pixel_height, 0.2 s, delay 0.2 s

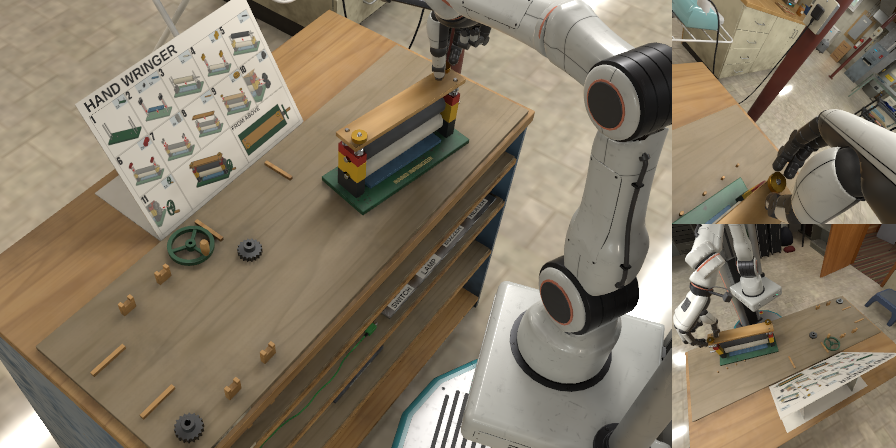R 220 976 1191, 1 100 -2, 37 1 93, 31, tips 22 40 177, 33 92 178, 9 92 177, -14 59 84, -31 57 76. Camera 1172, 1 78 63, 100 -1 0

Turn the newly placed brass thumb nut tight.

R443061197501445502501t499500500i500501500m500499500r500498509l501499506
